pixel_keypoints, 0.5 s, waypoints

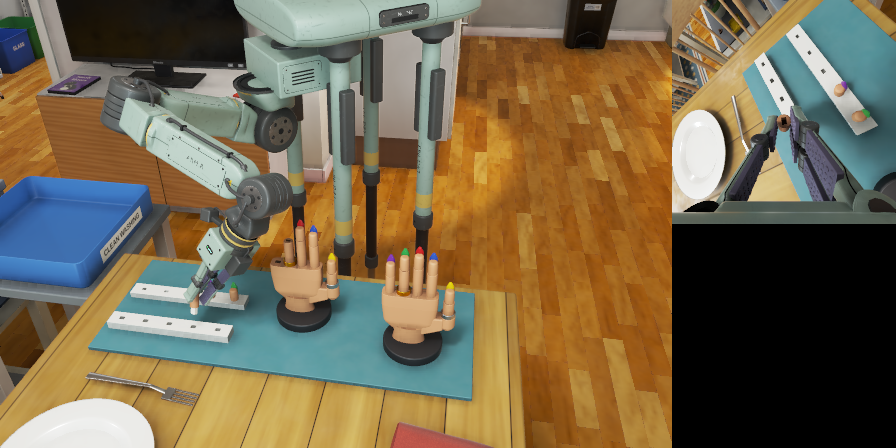R -248 121 1105, -55 68 49, 62 -7 79, 15. Base. Camera 1622, -3 -83 -55

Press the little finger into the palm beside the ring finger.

R390472513372564504384569479 B500500500
